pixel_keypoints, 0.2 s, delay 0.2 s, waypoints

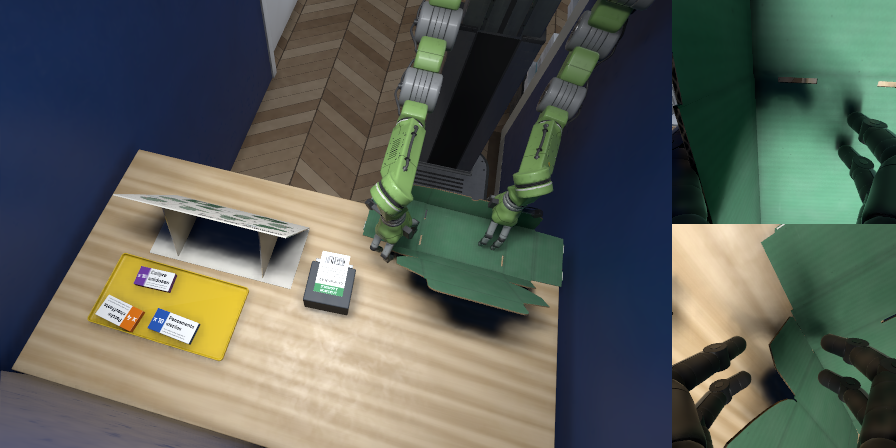R 161 51 1112, 16 46 87, 68 -69 24, 65, tips 19 -40 142, 18 41 142, -18 40 142, -18 -40 142. L 455 4 1209, -7 41 91, -25 87 -41, 112, tips 18 65 146, 18 -63 146, -18 -64 146, -18 63 146. Base. Camera 1101, 2 -43 -90

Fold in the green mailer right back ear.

R557495556550539552567511549t500500500i500500500m500500500r500500500 L669479509648534513654472509t500502501i500500500m500501501r500500500 B500500500
